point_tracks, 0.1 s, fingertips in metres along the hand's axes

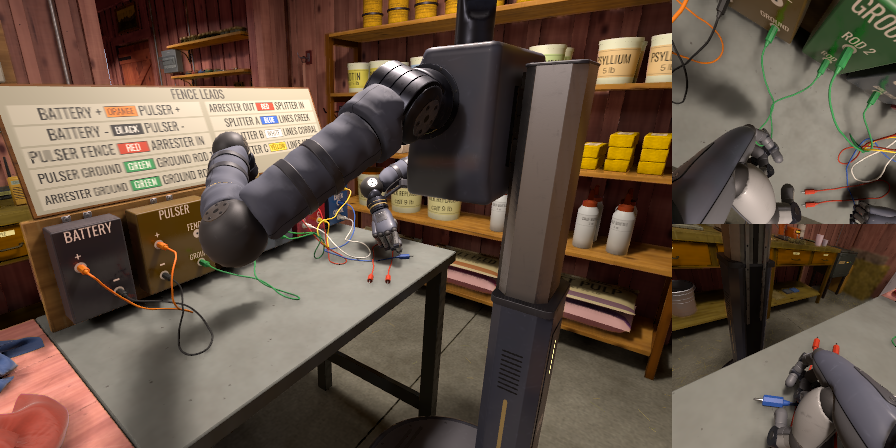R 199 80 1160, 44 87 23, -14 32 -94, 16, tips 17 25 106, 17 69 108, 7 43 74, -10 41 66, -22 39 59. L -126 -10 924, 75 30 58, 47 -87 -15, 17, tips 17 -25 106, 17 -69 108, 6 -44 74, -10 -40 66, -22 -39 60. Base. Camera 471, -2 -95 -31
0: (383.9, 214.8, 1.133)
1: (399.8, 246.9, 1.177)
2: (400.1, 251.4, 1.143)
3 thumb: (0.017, 0.025, 0.106)
4 index: (0.017, 0.069, 0.108)
5 middle: (0.007, 0.043, 0.074)
6 ring: (-0.010, 0.041, 0.066)
7 little: (-0.022, 0.039, 0.059)
10: (238.9, 202.5, 0.854)
11: (286.7, 212.3, 0.921)
12: (280.0, 225.5, 0.927)
13 thumb: (0.017, -0.025, 0.106)
14 index: (0.017, -0.069, 0.108)
15 middle: (0.006, -0.044, 0.074)
16 ring: (-0.010, -0.040, 0.066)
17 little: (-0.022, -0.039, 0.060)
base: (0.000, 0.000, 0.000)

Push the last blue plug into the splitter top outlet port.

0: (384.0, 215.2, 1.132)
1: (399.7, 247.2, 1.177)
2: (400.2, 251.8, 1.142)
4 index: (0.017, 0.070, 0.108)
7 little: (-0.021, 0.039, 0.059)
10: (238.9, 202.5, 0.854)
11: (286.7, 212.3, 0.921)
12: (280.0, 225.6, 0.927)
16 ring: (-0.010, -0.040, 0.065)
17 little: (-0.021, -0.039, 0.060)
